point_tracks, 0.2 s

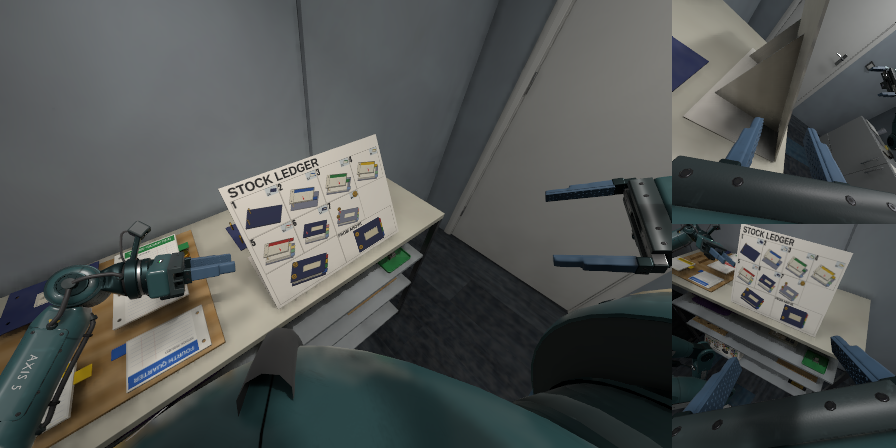R 349 3 350, -74 7 66, 32 -84 44, 110. L -227 81 465, 85 -9 52, 53 13 -84, 51. Base. Camera 520, 0 -71 -70
0: (698.2, 218.1, 0.270)
1: (564.1, 262.8, 0.321)
2: (553.6, 192.3, 0.379)
10: (151.9, 274.2, 0.402)
11: (227.9, 267.1, 0.435)
12: (223.7, 257.6, 0.494)
base: (0.000, 0.000, 0.000)

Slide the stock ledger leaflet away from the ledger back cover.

10: (158.1, 272.3, 0.404)
11: (232.4, 263.8, 0.447)
12: (229.0, 257.3, 0.488)
